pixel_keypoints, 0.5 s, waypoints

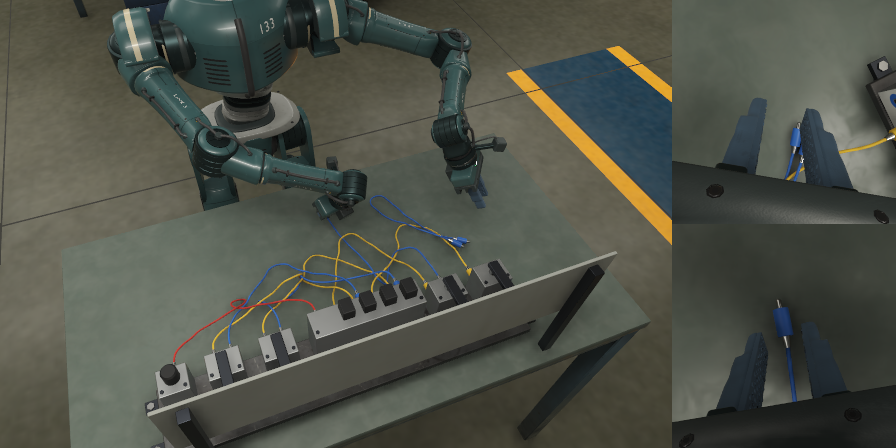R -23 -37 1332, -28 22 93, 82 -45 35, 28. L 343 -62 1224, 49 65 58, -30 75 -59, 28. Base. Camera 1056, 0 -62 -78

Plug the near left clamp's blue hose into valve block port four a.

R501464520485483522491478515 L626405500 B500500500
